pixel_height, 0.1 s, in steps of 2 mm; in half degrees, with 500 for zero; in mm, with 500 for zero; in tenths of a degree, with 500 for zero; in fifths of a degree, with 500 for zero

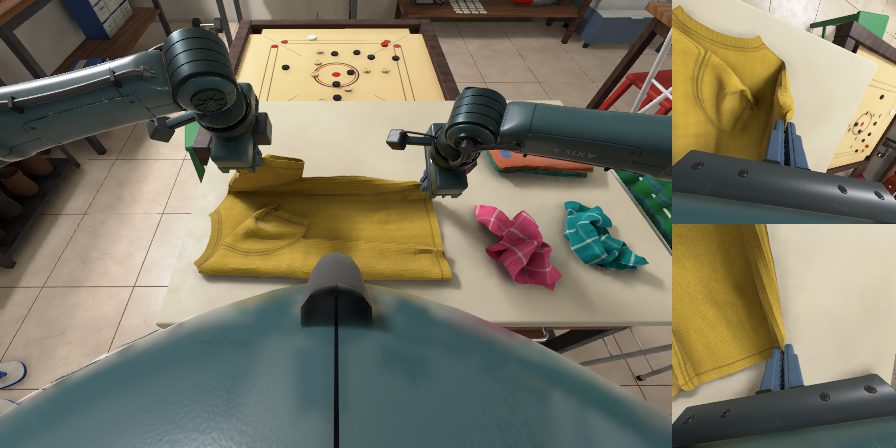R 173 438 400, 0 94 35, -2 -35 94, 4. L -136 358 385, -1 92 40, 0 -40 92, 3. Base. Head 0 55. Camera 1272, 0 82 57, 100 0 0

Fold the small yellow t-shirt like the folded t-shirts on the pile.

R427186416506500500496 L251169455505500500497 B500500500
